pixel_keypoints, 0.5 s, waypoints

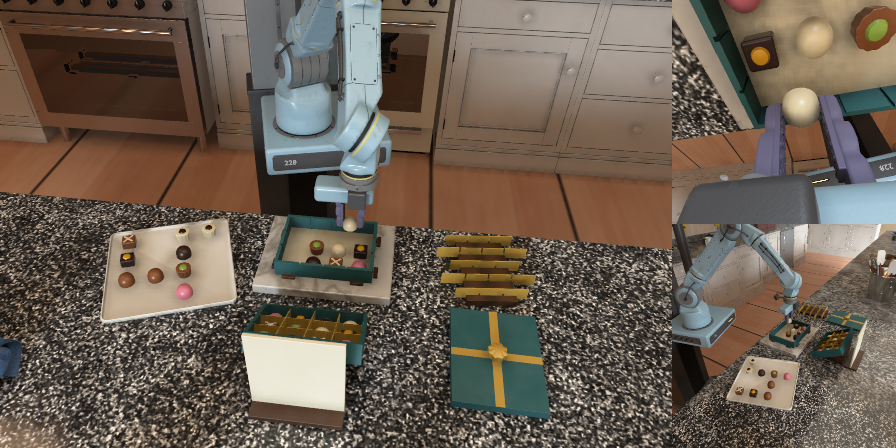R 40 -7 1055, -1 76 65, -99 -8 8, 26. Base. Camera 761, 0 -76 -65

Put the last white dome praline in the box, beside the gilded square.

R532417510540496509519493509 B500500500
